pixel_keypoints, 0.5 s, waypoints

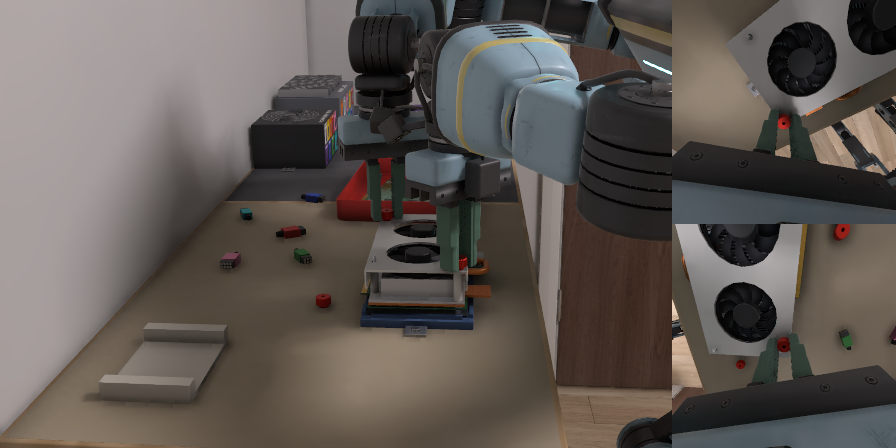R 65 -19 1122, 4 95 31, -99 8 -13, 16. L 133 35 949, 4 95 30, 79 -21 57, 16. Base. Camera 409, -4 -95 -31

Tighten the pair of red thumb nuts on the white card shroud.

R547339500568474501530478500 L622386500636539503605554497 B500500500
